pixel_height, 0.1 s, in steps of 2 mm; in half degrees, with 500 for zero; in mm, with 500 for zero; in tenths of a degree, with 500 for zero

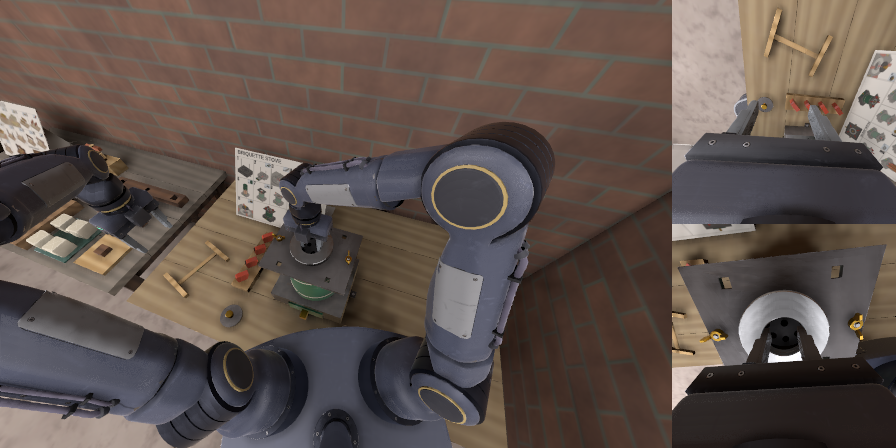R -67 534 329, 0 100 0, 94 0 -33, 37. L -475 487 326, 0 100 0, 33 0 94, 72. Base. Camera 1593, 0 80 60, 100 0 0

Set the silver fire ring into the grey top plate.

R311243529500500500503 B500500500
